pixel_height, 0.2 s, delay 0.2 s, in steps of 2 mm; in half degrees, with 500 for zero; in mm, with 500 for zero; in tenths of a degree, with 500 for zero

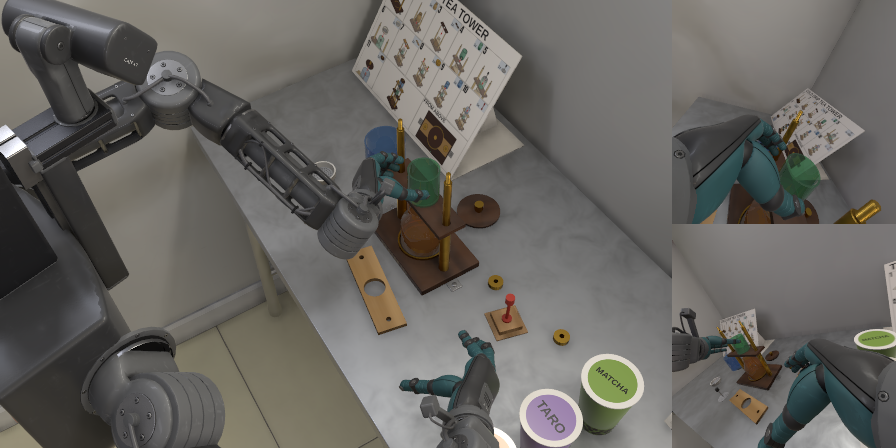R 67 1006 534, -50 57 65, 79 0 62, 96, tips 15 -12 123, 21 106 124, 4 106 125, -13 107 122. L 46 992 885, 74 53 41, 48 0 -88, 72, tips 15 -3 124, 21 -90 125, 4 -90 125, -13 -91 121. Base. Camera 2010, -6 78 62, 100 8 0

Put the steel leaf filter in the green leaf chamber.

R437361502500500500500 L406177510500500500499t500500500i500499500m500500500r500500500 B500500500
